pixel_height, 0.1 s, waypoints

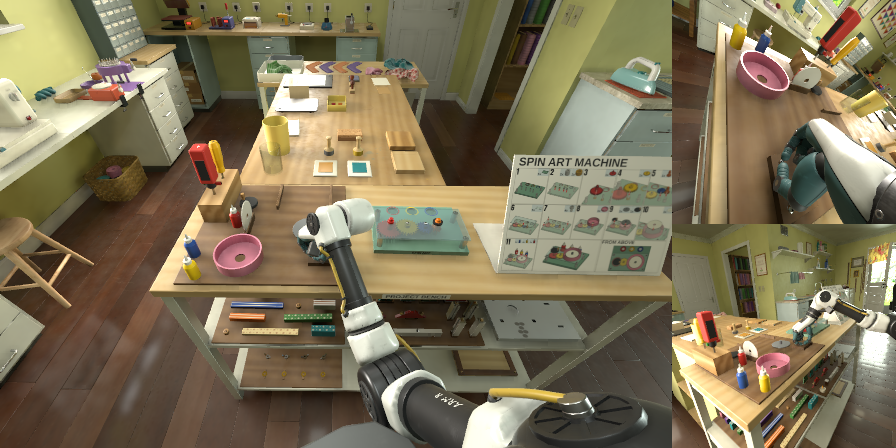R -57 593 500, -1 100 1, -78 -1 62, 0, tips 18 35 106, 19 54 108, 6 43 71, -9 41 64, -21 39 58. Base. Head -23 42. Camera 617, 0 69 73, 100 0 0

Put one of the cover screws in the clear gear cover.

R312255030500500500501t500500499i500499499m500500501r500499501l500500500 B501500500 E501499
